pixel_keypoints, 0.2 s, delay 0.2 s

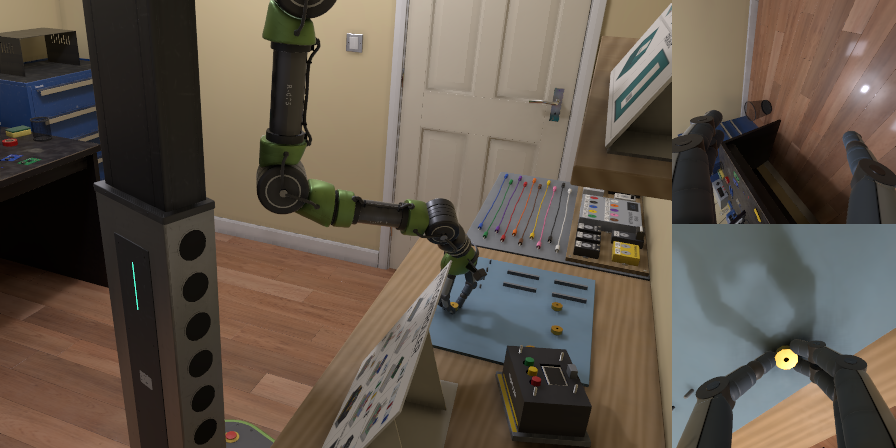R 273 184 1432, -3 91 41, -85 19 -49, 14, tips 0 -16 144, 12 15 146, -12 16 146. L -637 -127 1953, 3 40 92, -14 91 -39, 126, tips 0 75 145, 12 -74 147, -12 -74 147. Base. Camera 1620, 3 -91 -41

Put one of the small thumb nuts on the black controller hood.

R628541484625609482619613486t500511495i500491496m500488496 L286411500
